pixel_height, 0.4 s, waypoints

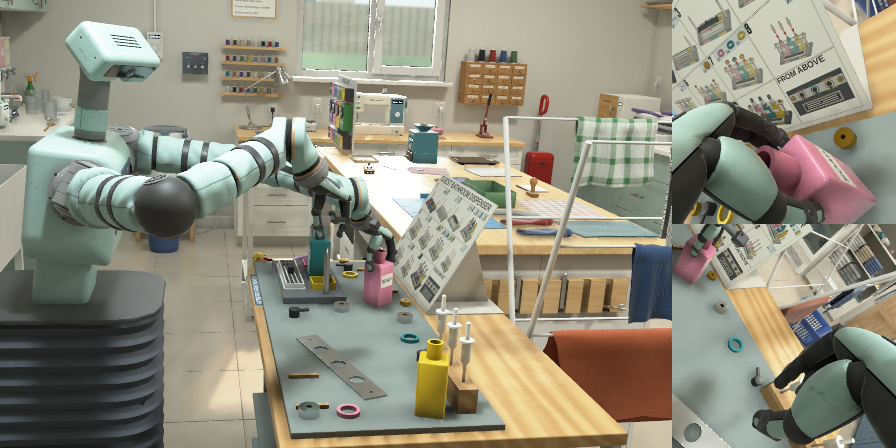R 7 357 1388, 0 100 0, 87 0 49, 14, tips 13 21 104, 13 58 105, 5 36 62. L 127 519 1736, 0 100 0, -71 0 -70, 45, tips 13 -8 104, 20 -65 105, 5 -65 105. Base. Camera 631, 1 24 97, 100 -5 0

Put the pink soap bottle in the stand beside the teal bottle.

R330231274500500500501t500500500i500500500m500500499 L380254137500500500485t501479497i499510498m500512497
